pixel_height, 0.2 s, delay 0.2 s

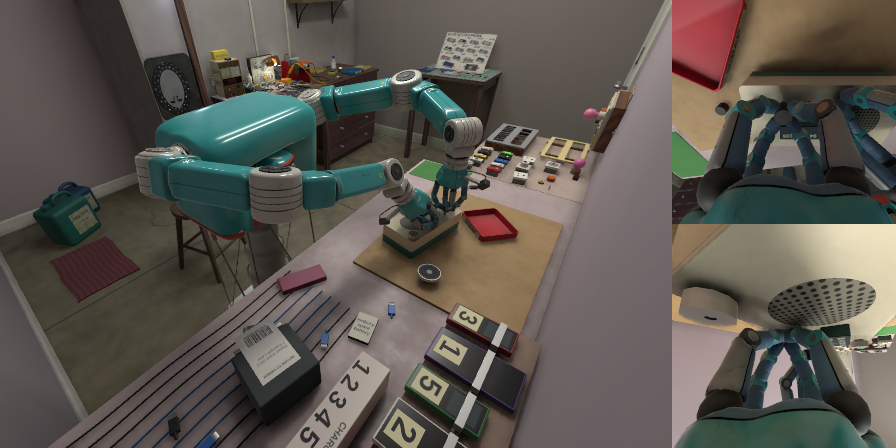R 249 516 684, 66 74 11, 40 -47 78, 3, tips 0 -7 122, 7 0 122, 0 9 123, -9 0 123. L 301 500 737, 0 100 0, -11 0 -99, 13, tips 0 14 122, 15 0 123, 0 -12 121, -11 0 121. Base. Camera 598, -1 60 80, 100 2 0

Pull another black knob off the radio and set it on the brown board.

R430223074500500502515t500484506i512500505m500500499r500500500 L446197113500500500487t501479487i469502477m503523485r522503485 B500500500
